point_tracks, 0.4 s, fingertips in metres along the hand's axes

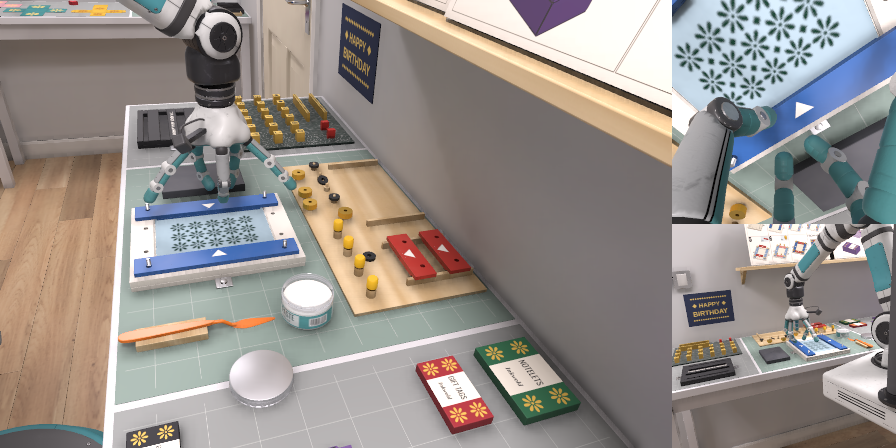R -194 -62 829, -7 84 54, -31 -53 79, 36, tips 0 -24 147, 112 -37 129, 16 22 147, -16 22 147, -112 -37 129. Base. Camera 462, 6 -84 -55
0: (215.8, 119.0, 0.764)
1: (222.3, 194.6, 0.807)
2: (218.2, 178.9, 0.851)
3 thumb: (0.000, -0.024, 0.147)
4 index: (0.112, -0.037, 0.129)
5 middle: (0.016, 0.022, 0.147)
6 ring: (-0.016, 0.022, 0.147)
7 little: (-0.112, -0.037, 0.129)
base: (0.000, 0.000, 0.000)

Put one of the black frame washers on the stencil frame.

0: (270.5, 116.2, 0.785)
1: (273.5, 189.0, 0.830)
2: (267.8, 175.9, 0.869)
3 thumb: (0.000, -0.021, 0.145)
4 index: (0.112, -0.037, 0.130)
5 middle: (0.013, 0.019, 0.145)
6 ring: (-0.014, 0.018, 0.145)
7 little: (-0.112, -0.037, 0.130)
